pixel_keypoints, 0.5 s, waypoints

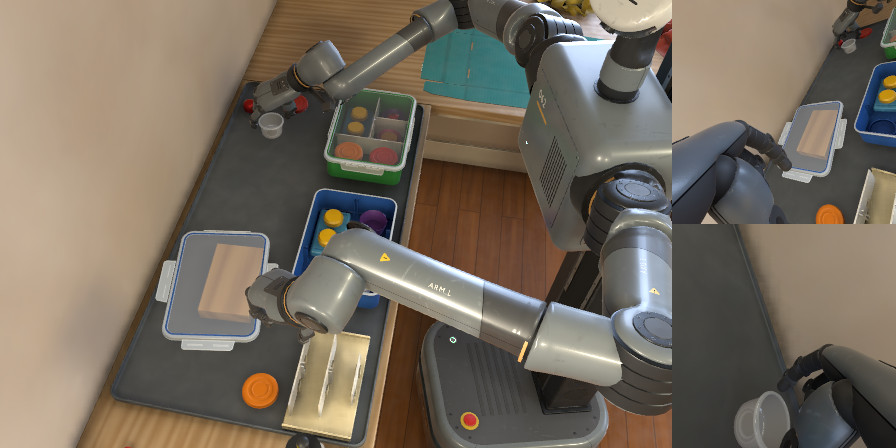R -153 -249 1576, -16 31 94, -96 19 -22, 44, tips 17 6 124, 27 87 125, 6 44 74, -13 40 66. L -74 141 992, 0 63 78, 69 56 -45, 37, tips 17 -10 123, 27 -82 125, 6 -44 74, -13 -40 67. Camera 1126, 0 -63 -78

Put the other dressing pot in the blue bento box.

R439309506446343505423348506t500503500i500495500m500500499r500500500 L445571500461658501438625499t500501500i500500500m500500500r500500500
